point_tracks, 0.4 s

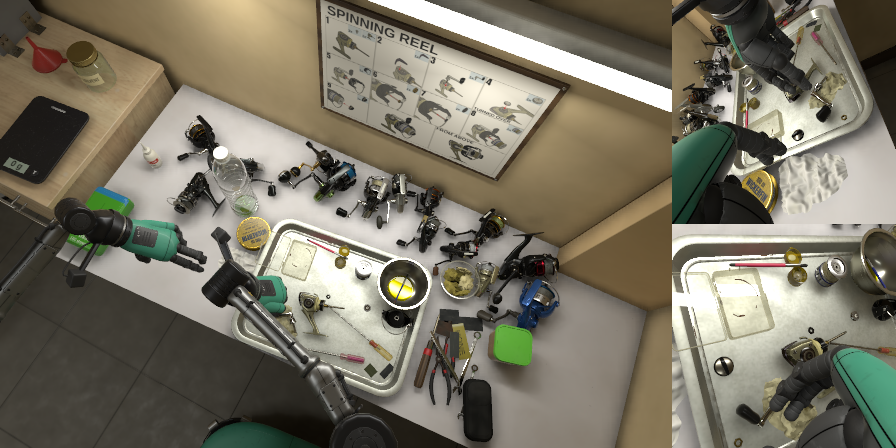R -168 165 934, -36 48 80, 87 -13 48, 28, tips 15 25 124, 24 68 125, 6 68 125, -10 40 66, -21 39 60. L -341 79 912, 0 36 93, -99 -10 3, 96, tips 15 11 123, 24 -104 125, 6 -105 125, -10 -40 66, -22 -39 59. Base. Camera 1039, 0 -36 -93
0: (270.6, 279.0, 0.838)
1: (246.0, 302.6, 0.922)
2: (267.3, 297.8, 0.945)
3: (0.015, 0.025, 0.124)
4: (0.024, 0.068, 0.125)
5: (0.006, 0.068, 0.125)
6: (-0.010, 0.040, 0.066)
7: (-0.021, 0.039, 0.060)
10: (149.6, 243.0, 0.800)
11: (145.2, 258.2, 0.914)
12: (199.5, 263.7, 0.910)
13: (0.015, 0.011, 0.123)
14: (0.024, -0.104, 0.125)
15: (0.006, -0.105, 0.125)
16: (-0.010, -0.040, 0.066)
17: (-0.022, -0.039, 0.059)
base: (0.000, 0.000, 0.000)

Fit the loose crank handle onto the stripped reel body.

0: (273.5, 283.9, 0.878)
1: (249.5, 306.0, 0.963)
2: (269.9, 301.3, 0.986)
4: (0.024, 0.067, 0.125)
10: (149.7, 242.5, 0.800)
11: (145.2, 257.7, 0.914)
12: (199.6, 263.1, 0.910)
13: (0.015, 0.011, 0.124)
15: (0.006, -0.104, 0.125)
17: (-0.021, -0.039, 0.059)
